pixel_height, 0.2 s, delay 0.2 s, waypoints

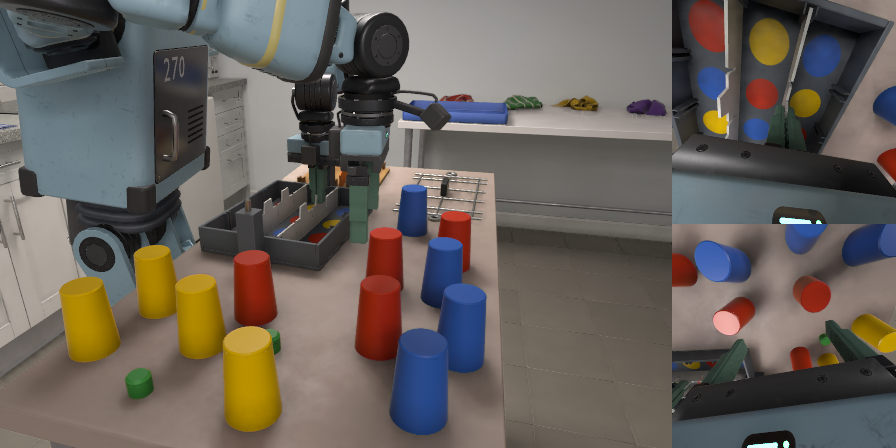R 37 228 597, 0 100 0, -19 0 -98, 110. L -38 323 953, 0 100 0, 93 0 -36, 2. Base. Camera 386, 0 37 93, 100 1 0

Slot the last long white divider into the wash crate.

R364214158500499500500 L317196063500500500511 B500500500
